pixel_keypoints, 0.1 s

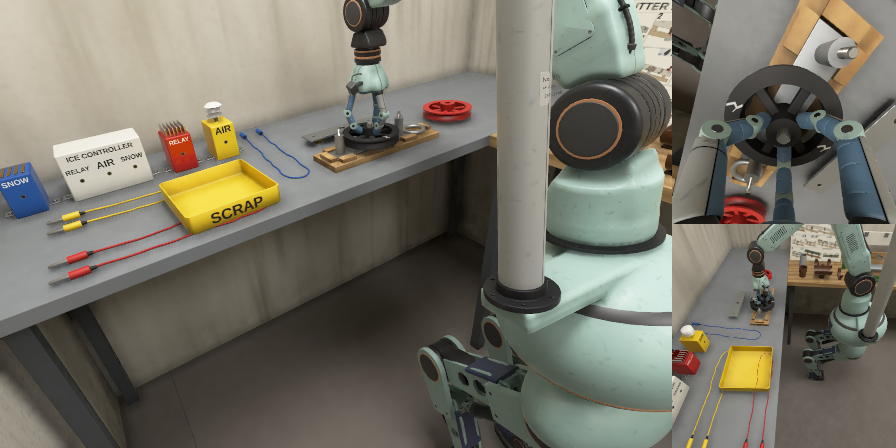R 83 -237 961, 8 85 53, -55 -41 73, 34, tips 0 -25 146, 21 12 145, -22 13 146. Base. Camera 1180, -8 -84 -53

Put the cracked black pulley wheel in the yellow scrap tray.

R531278499538356506528351494t500520491i477488487m524486486 B500500500
